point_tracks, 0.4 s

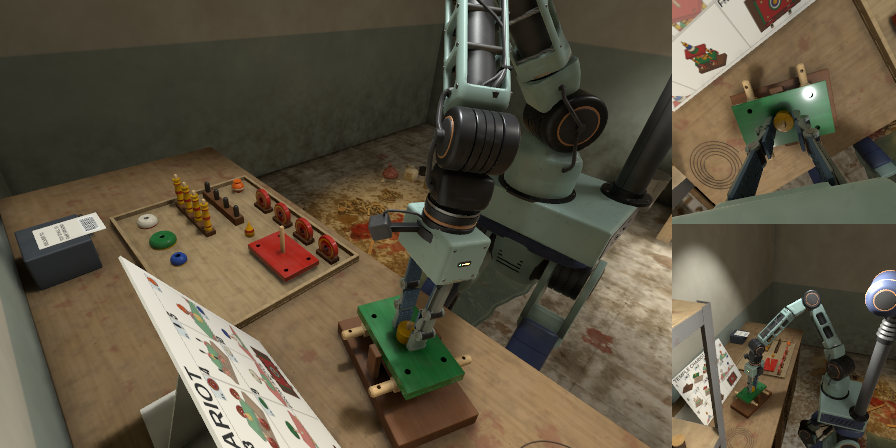R 109 148 543, -14 84 52, -35 -54 77, 31. Base. Camera 535, 4 -82 -56
0: (432.7, 259.6, 0.480)
1: (419.1, 338.3, 0.524)
2: (401.4, 312.2, 0.563)
base: (0.000, 0.000, 0.000)

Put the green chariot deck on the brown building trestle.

0: (432.8, 259.6, 0.481)
1: (422.1, 342.6, 0.518)
2: (399.1, 308.6, 0.569)
